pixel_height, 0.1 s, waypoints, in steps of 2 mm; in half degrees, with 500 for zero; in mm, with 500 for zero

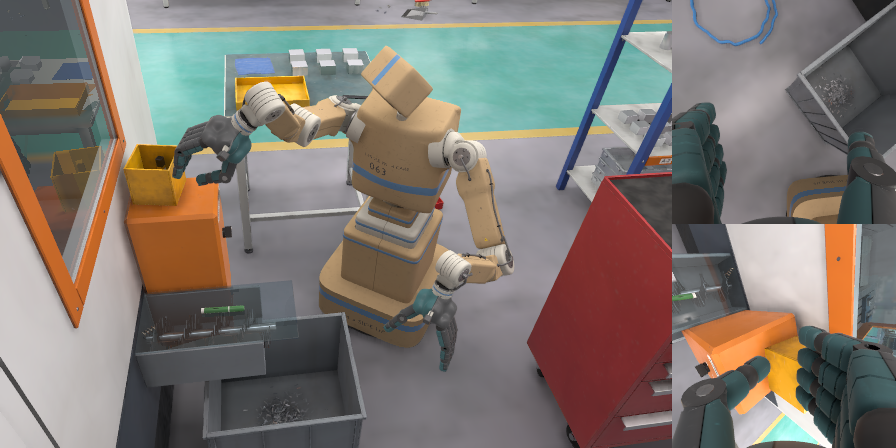R -326 784 1083, -70 71 -3, -71 -70 8, 33, tips 0 -31 180, 43 28 184, 14 28 184, -14 28 184, -43 28 184. L 296 1266 932, -24 95 -22, -88 -11 47, 156, tips 0 97 180, 43 -93 183, 14 -93 183, -14 -93 183, -43 -93 183. Camera 1884, 3 66 75, 100 -4 0

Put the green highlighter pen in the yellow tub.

R204184536481515491499t500500500i500499499m500499499r500499499l500499499 L418339309500500500500
